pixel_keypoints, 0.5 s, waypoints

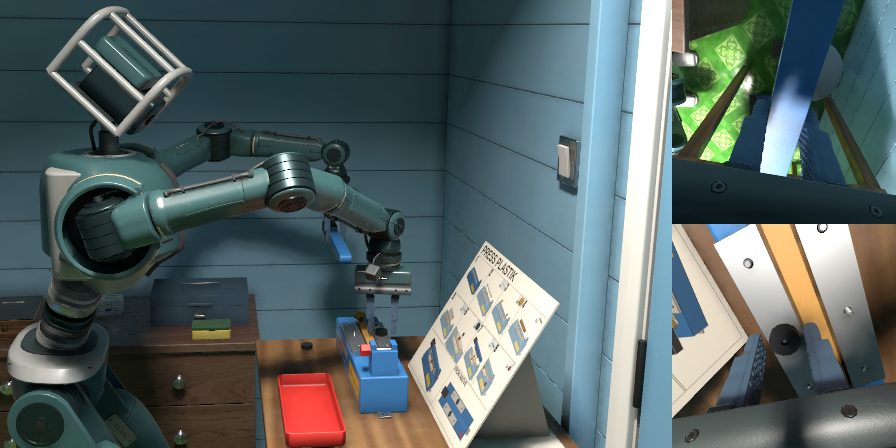R 91 204 1809, -2 98 21, -100 -3 6, 33. L -2 33 2245, -1 98 21, 99 -1 12, 25. Base. Camera 1477, 2 -98 -21

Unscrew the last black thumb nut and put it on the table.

R545565500549652501539652499 L499446500502517499494518500 B500500500
